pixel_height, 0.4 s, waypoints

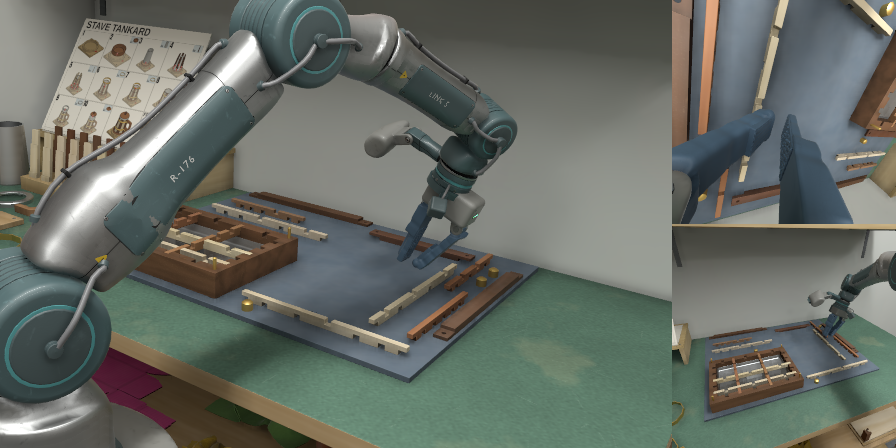R 144 424 1124, -34 92 21, -77 -40 50, 13. Base. Camera 506, 2 32 95, 100 -6 0

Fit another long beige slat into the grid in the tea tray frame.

R420270057500500499500 B500500500
